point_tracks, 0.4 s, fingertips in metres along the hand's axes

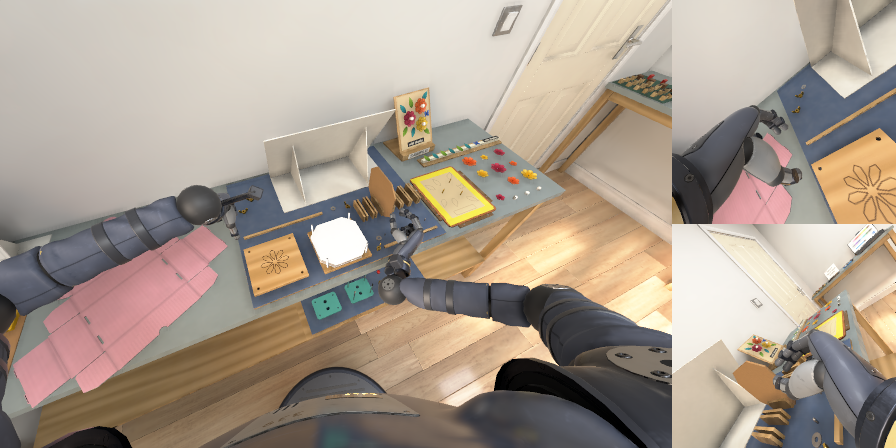R 183 -25 727, -29 -77 57, 94 -33 3, 13, tips 15 33 124, 24 61 126, 6 61 125, -10 41 66, -22 39 59. L -279 -1 671, 0 59 80, 39 74 -54, 66, tips 15 -6 125, 24 -87 126, 7 -88 126, -10 -40 66, -21 -39 59. Base. Head -8 53. Camera 679, 0 -60 -80
0: (416.7, 248.0, 0.658)
1: (392.0, 216.3, 0.727)
2: (402.4, 212.6, 0.728)
3 thumb: (0.015, 0.033, 0.124)
4 index: (0.024, 0.061, 0.126)
5 middle: (0.006, 0.061, 0.125)
6 ring: (-0.010, 0.041, 0.066)
7 little: (-0.022, 0.039, 0.059)
10: (215.5, 192.0, 0.575)
11: (235.3, 234.8, 0.648)
12: (230.0, 211.3, 0.695)
13 thumb: (0.015, -0.006, 0.125)
14 index: (0.024, -0.087, 0.126)
15 middle: (0.007, -0.088, 0.126)
16 ring: (-0.010, -0.040, 0.066)
17 little: (-0.021, -0.039, 0.059)
base: (0.000, 0.000, 0.000)
head: (-0.134, 0.931)

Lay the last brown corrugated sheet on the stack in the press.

0: (409.2, 237.0, 0.695)
1: (388.0, 206.7, 0.762)
2: (397.9, 204.7, 0.767)
6 ring: (-0.010, 0.041, 0.065)
7 little: (-0.021, 0.039, 0.059)
10: (215.4, 192.1, 0.575)
11: (235.2, 234.9, 0.648)
12: (229.9, 211.3, 0.695)
14 index: (0.024, -0.088, 0.126)
15 middle: (0.007, -0.087, 0.126)
17 little: (-0.022, -0.039, 0.059)
head: (-0.131, 0.931)
